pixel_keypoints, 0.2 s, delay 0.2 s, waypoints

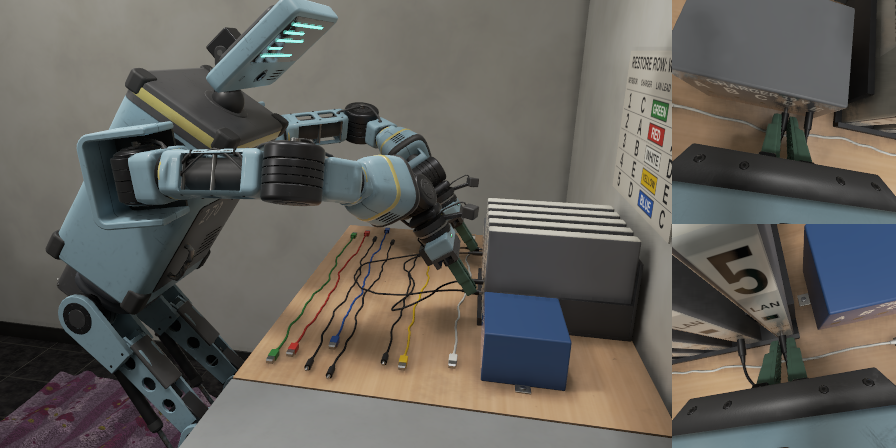R 259 122 1206, 54 83 11, -22 27 -94, 10. L 339 52 1547, 55 83 10, -23 26 -94, 10. Base. Camera 509, 1 -96 -27

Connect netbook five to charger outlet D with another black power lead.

R607516498639590494639596501 L615470497640531500640528494 B501500500
